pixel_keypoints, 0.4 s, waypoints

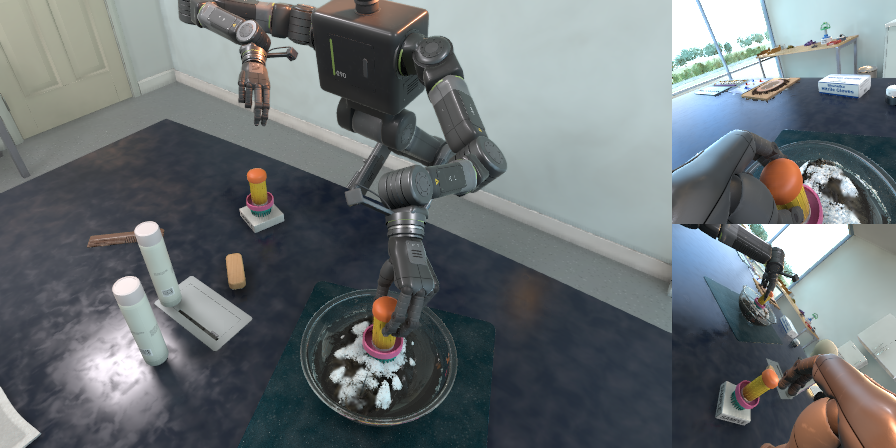R -197 -268 1172, -11 95 29, 26 31 -92, 62, tips 15 8 124, 24 85 125, 6 86 125, -10 40 66, -21 39 60. L 81 157 745, -32 89 32, -37 -43 82, 31, tips 15 -21 124, 24 -67 125, 7 -67 124, -10 -43 56, -22 -41 51. Base. Camera 765, 1 -76 -65

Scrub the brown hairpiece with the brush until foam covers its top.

R425268500421339503424344497t500500500i500500500m500500500r500500500l501500500 L576546499543631492553651508t504468490i498514495m499515494r500500500l501501501 B500500500
